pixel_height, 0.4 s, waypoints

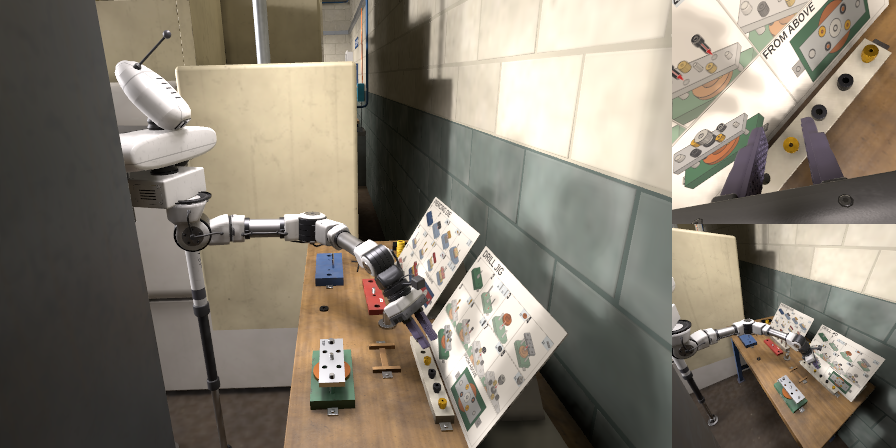R 206 606 922, 51 77 -38, -60 1 -80, 32. Camera 699, -1 32 95, 100 3 0

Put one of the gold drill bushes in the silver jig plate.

R427354048500500500500
